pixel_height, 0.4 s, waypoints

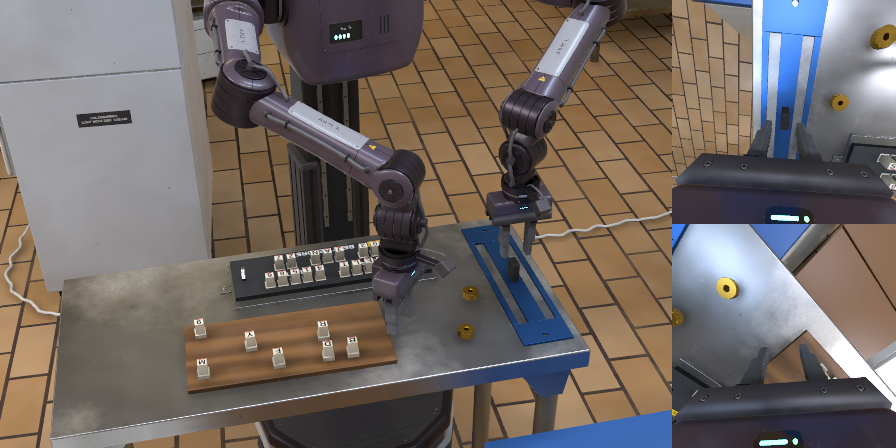R 64 1055 1282, 0 100 0, -48 0 -88, 44. L 291 1044 1464, 0 100 0, -98 0 -19, 34. Base. Camera 1118, -2 55 83, 100 4 0

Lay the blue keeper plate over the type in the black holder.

R399318063 L513263039 B500500500
